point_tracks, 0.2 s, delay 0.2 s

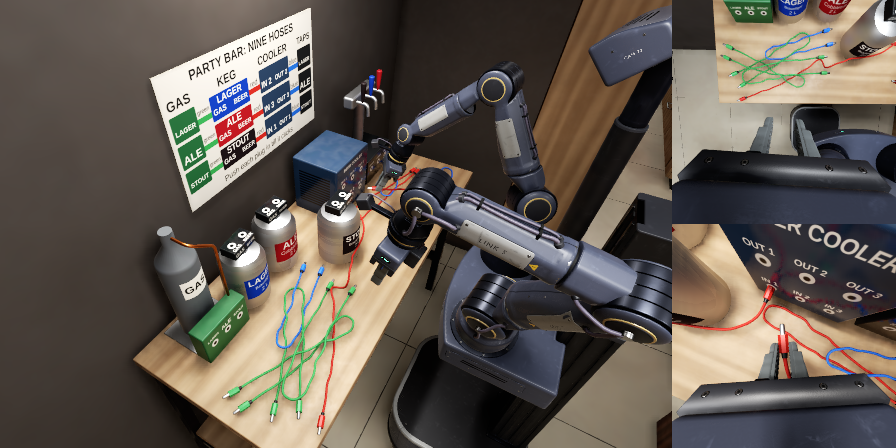R 151 -133 1392, -38 66 65, 5 -68 73, 14. L 91 93 776, -22 61 76, 57 -55 61, 31. Base. Camera 1759, 1 -73 -68
0: (394.6, 158.7, 1.314)
1: (378.3, 188.0, 1.379)
2: (378.0, 182.1, 1.404)
10: (403.2, 234.6, 0.685)
11: (387.9, 262.8, 0.792)
12: (375.0, 279.1, 0.761)
base: (0.000, 0.000, 0.000)

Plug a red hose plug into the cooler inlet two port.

0: (388.2, 170.9, 1.332)
1: (371.0, 194.9, 1.412)
2: (372.5, 191.6, 1.426)
10: (403.1, 234.7, 0.685)
11: (387.9, 262.8, 0.792)
12: (375.0, 279.1, 0.761)
